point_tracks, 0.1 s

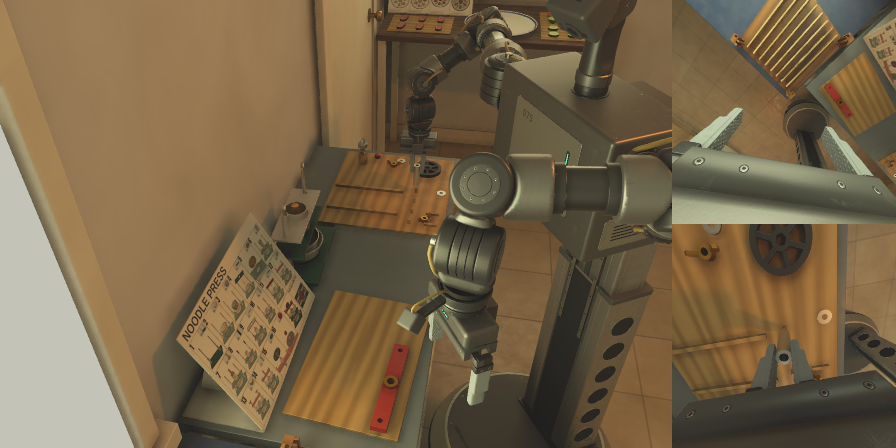R 254 -175 1946, 3 79 61, 98 9 -17, 19. L 168 195 875, 4 79 61, -31 -57 76, 110. Base. Camera 1168, -4 -79 -61
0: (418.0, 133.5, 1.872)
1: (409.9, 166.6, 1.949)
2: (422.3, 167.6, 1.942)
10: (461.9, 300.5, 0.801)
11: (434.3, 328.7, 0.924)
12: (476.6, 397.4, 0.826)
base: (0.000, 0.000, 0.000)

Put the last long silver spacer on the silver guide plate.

0: (414.0, 125.2, 1.844)
1: (409.0, 159.3, 1.920)
2: (415.5, 159.7, 1.917)
10: (461.8, 300.9, 0.801)
11: (434.2, 328.9, 0.924)
12: (476.5, 397.8, 0.826)
